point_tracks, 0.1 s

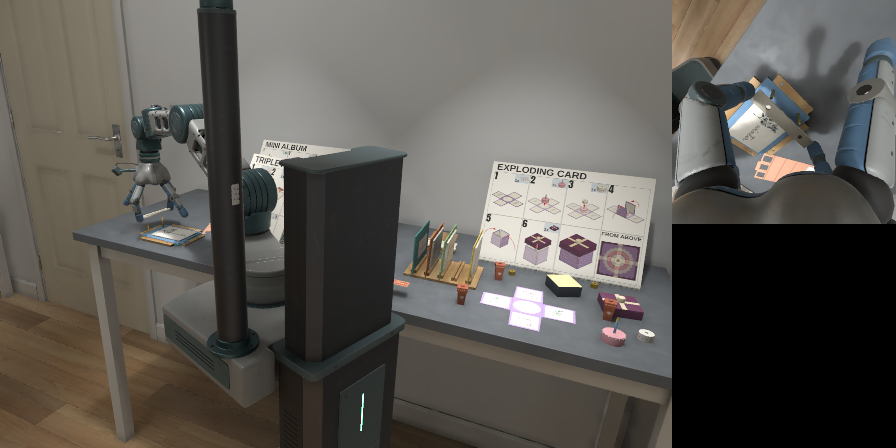R -569 -40 1507, -3 94 33, 42 -29 86, 108, tips 0 -62 158, 119 0 142, 0 65 158, -118 0 143. Base. Camera 557, 3 -94 -33
0: (150.5, 172.9, 1.468)
1: (138.6, 215.8, 1.452)
2: (168.7, 204.9, 1.563)
3: (0.000, -0.062, 0.158)
4: (0.119, 0.000, 0.142)
5: (0.000, 0.065, 0.158)
6: (-0.118, 0.000, 0.143)
base: (0.000, 0.000, 0.000)

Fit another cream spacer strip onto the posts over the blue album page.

0: (149.5, 175.9, 1.472)
1: (140.2, 218.1, 1.462)
2: (165.4, 208.2, 1.561)
3: (0.000, -0.061, 0.158)
5: (0.000, 0.062, 0.158)
6: (-0.117, 0.000, 0.143)
